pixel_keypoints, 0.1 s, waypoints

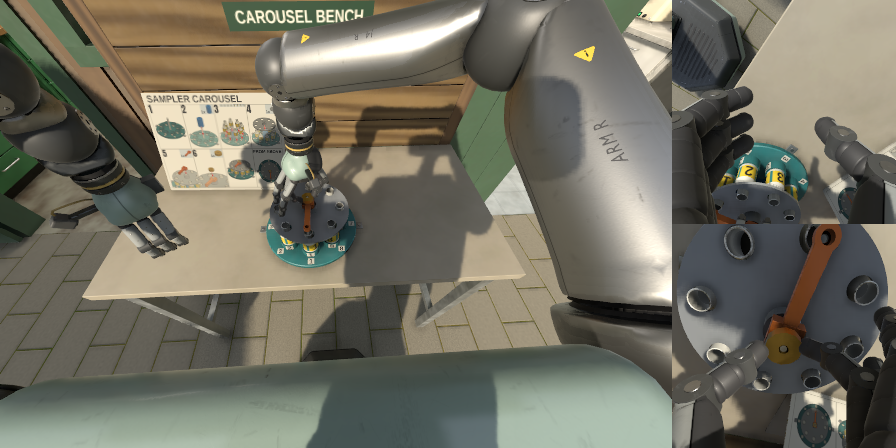R -77 -76 592, -1 58 81, -89 37 -27, 24, tips 0 -22 144, 23 78 145, 0 20 147, -23 77 145. L -357 19 470, -1 58 81, -59 -66 46, 52, tips 0 36 145, 23 -34 147, 0 -34 146, -23 -34 146. Base. Camera 586, 0 -58 -81

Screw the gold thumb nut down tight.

R465400498476456489464456508t500511496i500500500m500481493r500500500 L287453500327495503335532496t500501500i500500500m500499500r500501500 B500500500
